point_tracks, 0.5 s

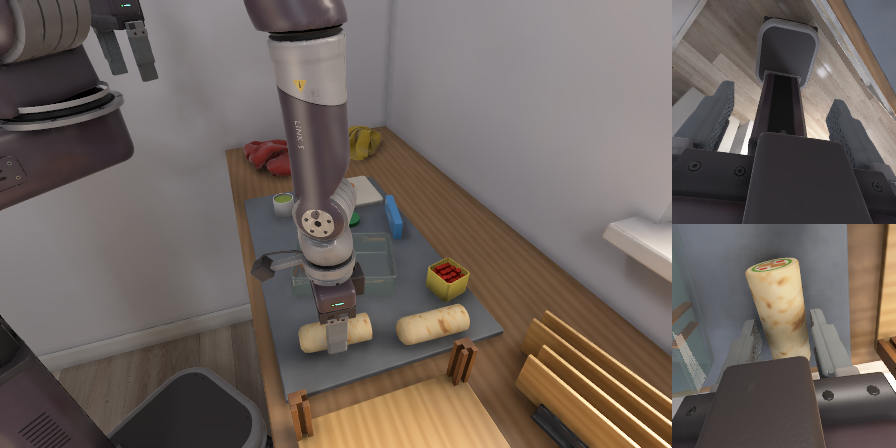R -5 160 547, 3 81 59, 23 56 -79, 51. L -389 -294 682, 3 81 58, 82 31 -47, 94. Base. Camera 494, -3 -81 -58
0: (328.3, 270.2, 0.477)
1: (326.7, 309.9, 0.576)
2: (336.9, 346.7, 0.519)
10: (106.9, -4.7, 0.612)
11: (149.2, 72.8, 0.655)
12: (116.1, 66.4, 0.709)
base: (0.000, 0.000, 0.000)

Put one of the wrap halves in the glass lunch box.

0: (329.9, 275.6, 0.483)
1: (328.1, 314.0, 0.582)
2: (338.4, 350.8, 0.526)
10: (106.7, -5.1, 0.612)
11: (149.0, 72.4, 0.655)
12: (115.9, 66.1, 0.709)
